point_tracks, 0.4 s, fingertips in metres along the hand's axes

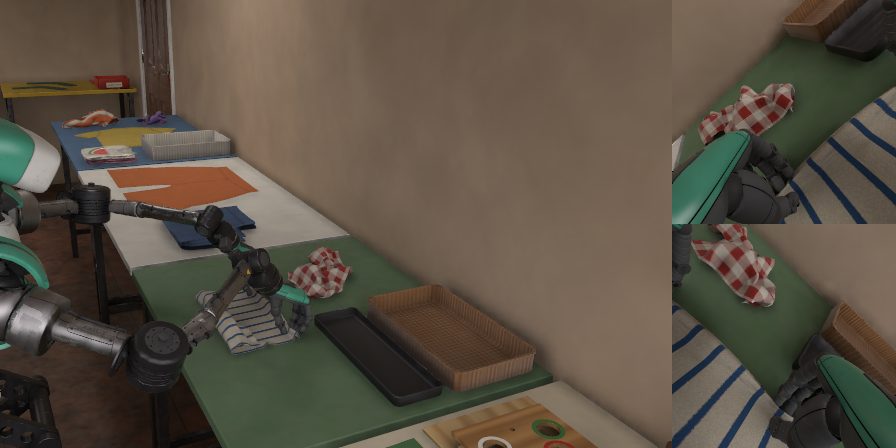R -110 238 1572, -3 94 35, 80 -19 57, 8, tips 15 34 124, 21 59 126, 4 56 126, -13 56 122, -28 57 109. L -210 171 1751, -1 94 33, -94 10 -33, 12, tips 15 -34 124, 21 -66 127, 4 -57 125, -13 -52 121, -28 -56 109. Base. Camera 768, 3 -94 -33
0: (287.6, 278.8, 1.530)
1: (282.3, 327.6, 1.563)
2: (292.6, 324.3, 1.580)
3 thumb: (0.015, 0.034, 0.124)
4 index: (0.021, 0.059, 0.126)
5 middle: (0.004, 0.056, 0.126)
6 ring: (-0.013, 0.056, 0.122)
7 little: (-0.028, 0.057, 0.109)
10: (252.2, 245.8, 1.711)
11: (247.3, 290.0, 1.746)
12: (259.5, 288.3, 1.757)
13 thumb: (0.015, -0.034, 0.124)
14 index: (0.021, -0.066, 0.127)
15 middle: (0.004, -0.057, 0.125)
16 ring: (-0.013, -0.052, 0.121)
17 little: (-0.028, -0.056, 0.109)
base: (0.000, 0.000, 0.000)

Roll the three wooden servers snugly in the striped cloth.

0: (287.4, 281.9, 1.532)
1: (283.2, 330.3, 1.567)
2: (290.5, 328.0, 1.578)
3 thumb: (0.015, 0.042, 0.125)
4 index: (0.021, 0.048, 0.126)
5 middle: (0.004, 0.048, 0.126)
6 ring: (-0.013, 0.046, 0.122)
7 little: (-0.028, 0.049, 0.109)
10: (251.3, 248.7, 1.713)
11: (248.1, 292.4, 1.750)
12: (255.7, 291.5, 1.756)
13 thumb: (0.015, -0.041, 0.124)
14 index: (0.021, -0.053, 0.125)
15 middle: (0.004, -0.049, 0.125)
16 ring: (-0.013, -0.048, 0.122)
17 little: (-0.028, -0.049, 0.110)
